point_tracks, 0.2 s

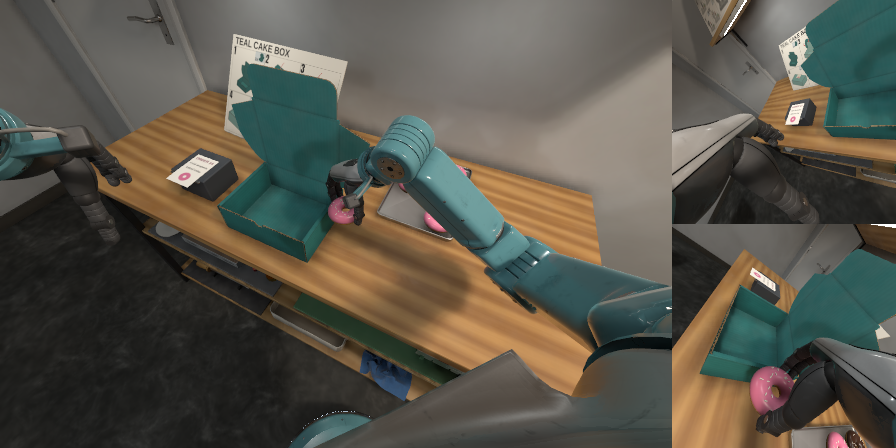R 21 -37 562, 0 63 77, -55 -64 53, 64, tips 15 4 125, 21 84 125, 4 82 125. L -301 -28 363, 0 63 77, 37 72 -59, 96, tips 15 12 123, 21 -106 124, 4 -106 125. Base. Camera 537, 0 -63 -77
0: (346.4, 158.7, 0.469)
1: (356.5, 217.9, 0.540)
2: (333.9, 193.8, 0.584)
3: (0.015, 0.004, 0.125)
4: (0.021, 0.084, 0.125)
5: (0.004, 0.082, 0.125)
10: (38.6, 120.6, 0.270)
11: (109.0, 233.9, 0.329)
12: (118.8, 176.2, 0.397)
13: (0.015, 0.012, 0.123)
14: (0.021, -0.106, 0.124)
15: (0.004, -0.106, 0.125)
base: (0.000, 0.000, 0.000)

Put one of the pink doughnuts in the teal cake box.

0: (322.0, 147.7, 0.492)
1: (333.4, 203.6, 0.567)
2: (315.8, 185.7, 0.602)
3: (0.015, 0.011, 0.126)
4: (0.021, 0.079, 0.125)
5: (0.004, 0.080, 0.125)
10: (38.5, 120.5, 0.270)
11: (109.0, 233.9, 0.329)
12: (118.9, 176.2, 0.397)
